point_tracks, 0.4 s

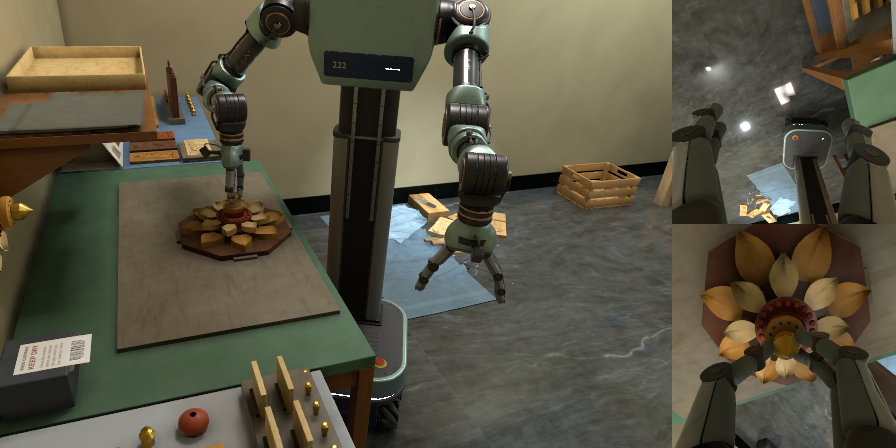R -271 -76 1392, -6 88 47, 2 -47 88, 19, tips 0 -18 145, 12 19 146, -12 17 146. L 236 122 996, -5 88 47, -99 -10 9, 126, tips 0 75 145, 12 -74 147, -12 -74 147. Base. Camera 720, 5 -88 -47
0: (231.3, 151.5, 1.336)
1: (231.2, 197.6, 1.374)
2: (234.1, 191.4, 1.409)
3: (0.000, -0.018, 0.145)
4: (0.012, 0.019, 0.146)
5: (-0.012, 0.017, 0.146)
10: (470.4, 231.9, 0.939)
11: (420.7, 282.9, 1.002)
12: (498.8, 291.7, 0.989)
13: (0.000, 0.075, 0.145)
14: (0.012, -0.074, 0.147)
15: (-0.012, -0.074, 0.147)
base: (0.000, 0.000, 0.000)

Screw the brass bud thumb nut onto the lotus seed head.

0: (231.4, 155.2, 1.341)
1: (231.9, 199.8, 1.386)
2: (233.7, 195.9, 1.407)
3: (0.000, -0.001, 0.138)
4: (0.012, 0.005, 0.141)
5: (-0.012, 0.005, 0.142)
10: (470.4, 231.8, 0.939)
11: (420.7, 282.8, 1.002)
12: (498.7, 291.7, 0.989)
